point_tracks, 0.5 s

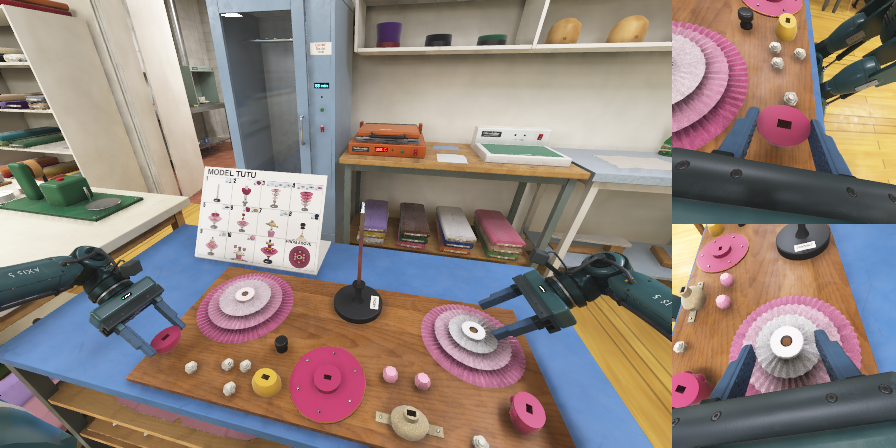R 326 195 554, -76 52 40, 13 -48 87, 68. L -345 228 537, 70 71 7, -37 45 -82, 57. Base. Camera 527, 0 -87 -49
0: (554.1, 293.1, 0.506)
1: (500.1, 334.7, 0.516)
2: (484.0, 301.3, 0.593)
10: (118.7, 295.3, 0.529)
11: (146.0, 352.1, 0.506)
12: (180.0, 321.9, 0.568)
base: (0.000, 0.000, 0.000)

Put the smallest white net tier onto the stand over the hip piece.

0: (554.3, 293.1, 0.506)
1: (500.3, 334.7, 0.515)
2: (484.1, 301.3, 0.592)
10: (154.9, 254.9, 0.525)
11: (189.5, 306.5, 0.509)
12: (213.7, 283.9, 0.565)
